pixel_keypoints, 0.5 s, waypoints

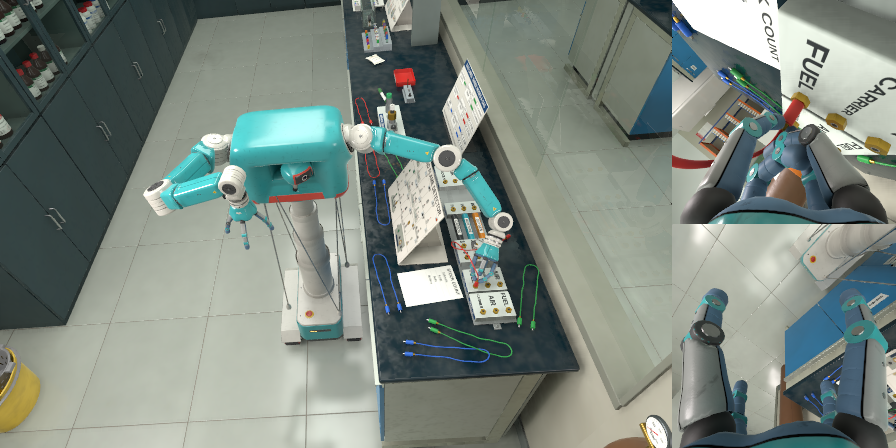R -283 16 1419, 8 66 74, 100 -8 -5, 126, tips 0 -73 123, 72 0 123, 0 72 123, -72 0 123. L 500 192 1524, -35 94 5, 38 10 92, 0, tips 0 -15 99, 8 0 124, 0 15 77, -9 0 124. Base. Camera 2226, -8 -66 -74

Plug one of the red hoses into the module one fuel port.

R404468500t500500500 L652533499640580499640580499t500492487i501500499m500502502r503500498
